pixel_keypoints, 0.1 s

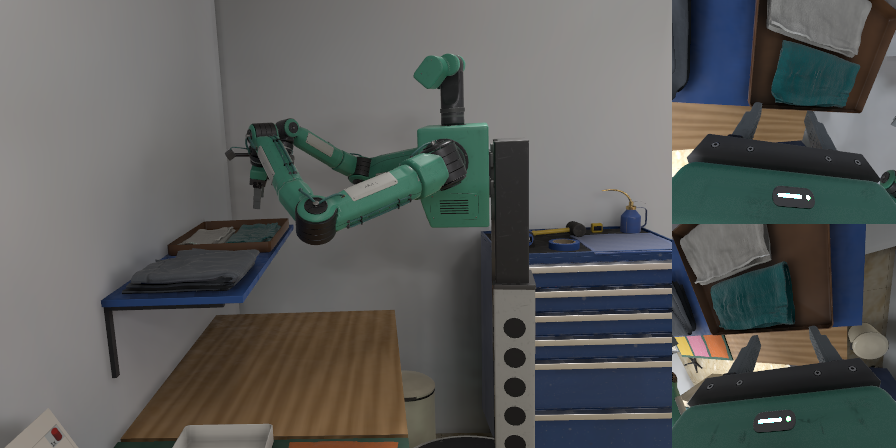R -210 -138 2174, -16 97 -16, 7 17 98, 73. L -234 -76 1856, -13 85 51, 4 -51 86, 64. Base. Camera 753, -5 -98 -18

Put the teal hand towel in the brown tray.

R458390499449434495454444509 L440406497437449502432473486 B500500500
